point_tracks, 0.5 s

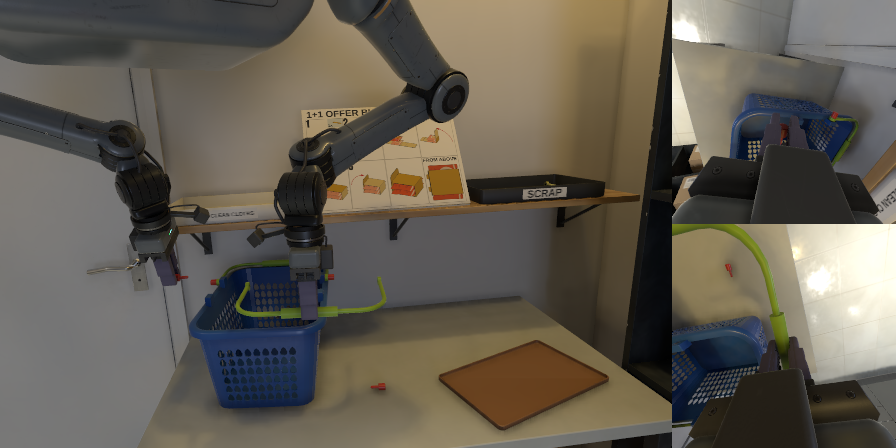R -46 151 706, 5 97 23, 0 23 -97, 16. L -340 107 817, 2 84 54, -9 -54 84, 13. Base. Camera 1372, -5 -97 -23
0: (304.6, 243.3, 0.679)
1: (309.5, 303.8, 0.724)
2: (308.3, 312.9, 0.688)
10: (153.9, 226.4, 0.751)
11: (171.3, 270.0, 0.831)
12: (167.2, 280.5, 0.803)
base: (0.000, 0.000, 0.000)

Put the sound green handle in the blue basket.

0: (245.0, 253.9, 0.682)
1: (252.7, 315.7, 0.719)
2: (250.3, 320.9, 0.699)
10: (160.6, 246.5, 0.830)
11: (177.3, 286.3, 0.904)
12: (174.4, 292.5, 0.887)
